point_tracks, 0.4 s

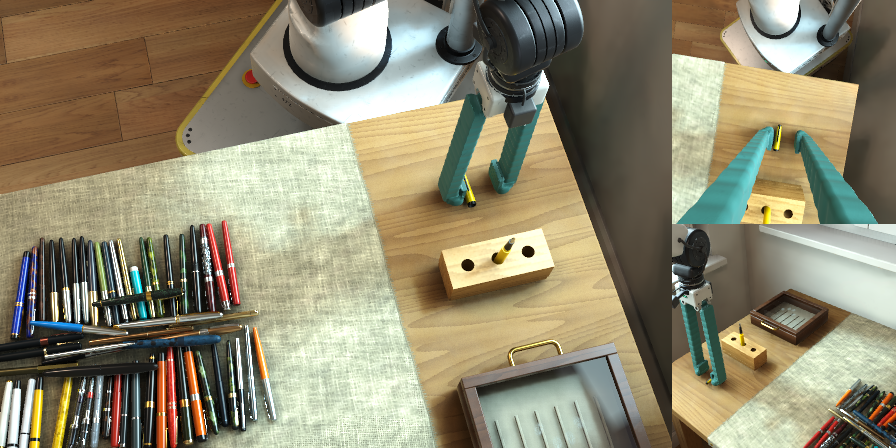R 213 -65 1476, -1 38 92, 96 -25 11, 49. Camera 2110, 1 -39 -92
0: (488.7, 143.4, 1.365)
1: (454.9, 185.5, 1.472)
2: (497.9, 174.5, 1.480)

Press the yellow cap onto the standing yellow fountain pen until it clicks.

0: (488.6, 143.4, 1.365)
1: (458.1, 184.8, 1.473)
2: (494.8, 175.3, 1.479)
